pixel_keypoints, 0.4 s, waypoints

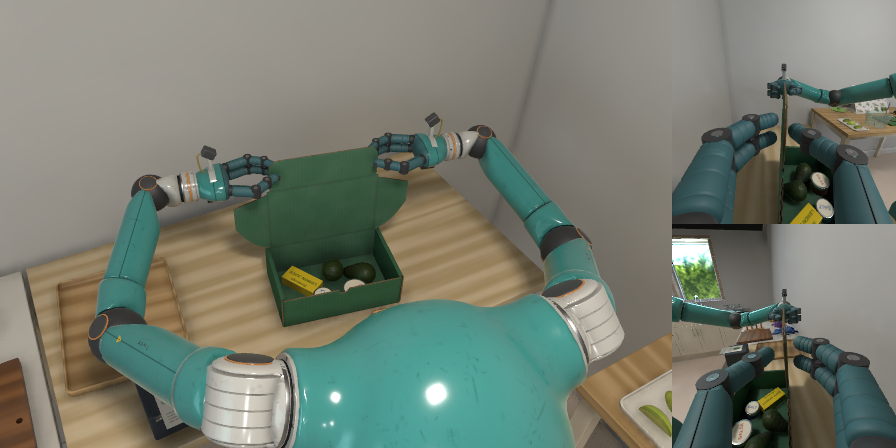R 85 -138 1264, -96 17 -23, -28 -64 72, 20, tips 0 -19 145, 12 18 146, -12 18 146. L -128 -99 1217, 96 -17 22, 28 65 -71, 11, tips 0 13 143, 12 -14 145, -12 -15 145. Base. Camera 1028, 3 -74 -67

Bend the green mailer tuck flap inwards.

R592387500541405504537394496t500508501i500493500m500493501 L376437500438429502436418499t500498503i500504502m500505502 B500500500
